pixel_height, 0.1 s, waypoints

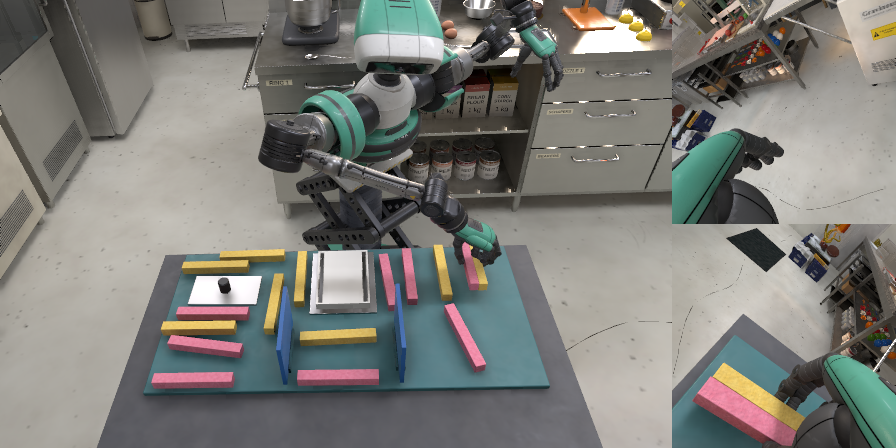R 272 871 844, 0 100 -1, 100 0 -2, 33, tips 15 22 124, 23 70 125, 6 70 125, -10 43 56, -22 41 51. L 508 683 1340, 0 100 0, -66 0 75, 96, tips 15 12 123, 21 -106 124, 4 -106 125, -13 -107 122, -28 -104 102. Base. Camera 933, -3 66 75, 100 5 0

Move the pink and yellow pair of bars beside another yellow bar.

R471267034500501499486t502511498i499495499m500496498r501500500l501499501 L531079250 B500500500
